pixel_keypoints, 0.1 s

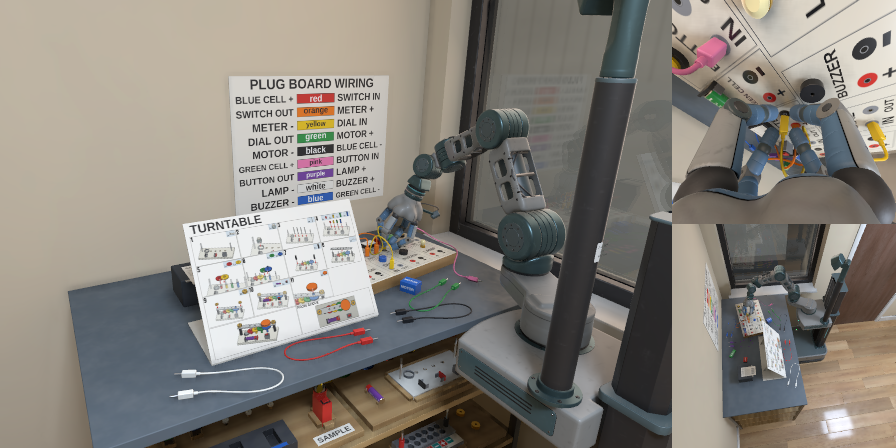R 164 53 1507, -41 85 33, -56 5 -83, 28, tips 0 -24 157, 24 0 158, 0 24 157, -23 0 157. Base. Camera 610, 2 -94 -33

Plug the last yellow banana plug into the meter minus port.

R560470499552520503547527495t500499500i501500500m500501500r498500500 B500500500
